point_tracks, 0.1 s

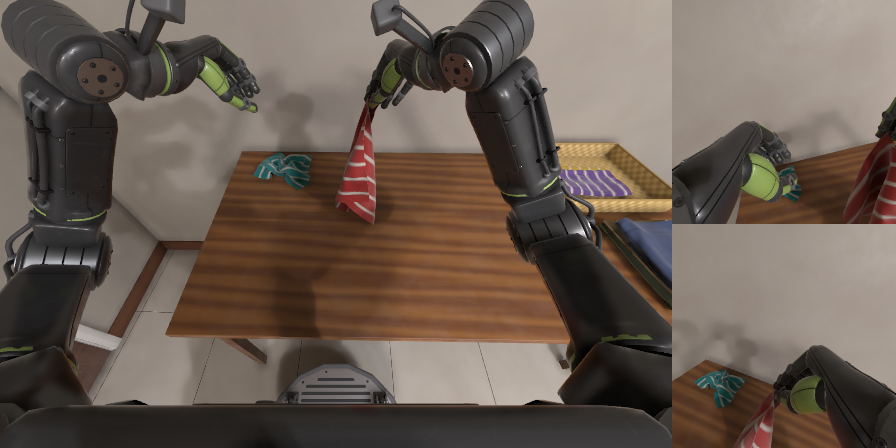R 69 -232 450, -38 27 88, 5 -95 31, 0, tips 15 41 125, 22 51 126, 4 50 126, -12 46 122, -28 49 109. L -147 -219 417, 50 22 84, 9 95 -30, 22, tips 15 -29 124, 21 -65 125, 4 -66 125, -13 -66 122, -28 -67 109. Base. Head 0 52. Camera 1353, 0 -61 -79
0: (415.7, 36.6, 0.344)
1: (372.0, 102.3, 0.446)
2: (372.0, 93.8, 0.453)
3: (0.015, 0.041, 0.125)
4: (0.022, 0.051, 0.126)
5: (0.004, 0.050, 0.126)
6: (-0.012, 0.046, 0.122)
7: (-0.028, 0.049, 0.109)
10: (176.5, 35.2, 0.316)
11: (249.3, 105.4, 0.411)
12: (249.7, 86.3, 0.423)
13: (0.015, -0.029, 0.124)
14: (0.021, -0.065, 0.125)
15: (0.004, -0.066, 0.125)
16: (-0.013, -0.066, 0.122)
17: (-0.028, -0.067, 0.109)
base: (0.000, 0.000, 0.000)
head: (0.000, 0.906)

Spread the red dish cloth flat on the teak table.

0: (415.7, 36.5, 0.343)
1: (372.0, 102.2, 0.446)
2: (372.1, 93.8, 0.453)
3: (0.017, 0.059, 0.118)
4: (0.020, 0.039, 0.121)
5: (0.004, 0.044, 0.123)
10: (176.6, 35.3, 0.316)
11: (249.4, 105.5, 0.411)
12: (249.8, 86.2, 0.423)
13: (0.015, -0.029, 0.125)
14: (0.020, -0.065, 0.125)
15: (0.004, -0.065, 0.125)
17: (-0.028, -0.068, 0.109)
head: (0.002, 0.905)
